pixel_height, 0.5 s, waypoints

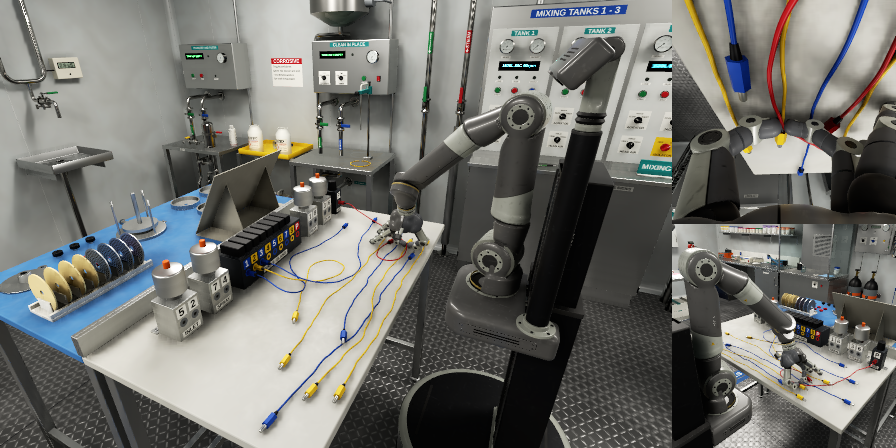R 248 662 1215, 12 94 32, -88 -5 47, 2, tips 0 -15 158, 30 122 159, 0 10 160, -30 118 163. Base. Camera 668, -1 42 91, 100 2 0

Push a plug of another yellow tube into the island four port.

R406242019500500499498t500503499i500486510m500497499r500490507 B500500500
